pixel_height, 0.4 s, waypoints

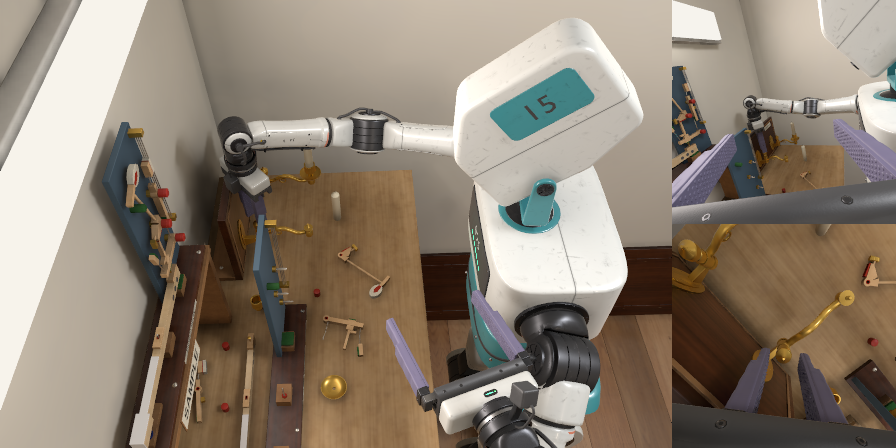R -258 1129 973, 1 100 0, 65 -1 -76, 38. L 99 809 492, -35 7 94, 94 5 34, 128. Base. Camera 1275, -5 77 64, 100 6 0

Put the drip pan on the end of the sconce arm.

R270218171499443513508 L435314466500500500500 B500500500
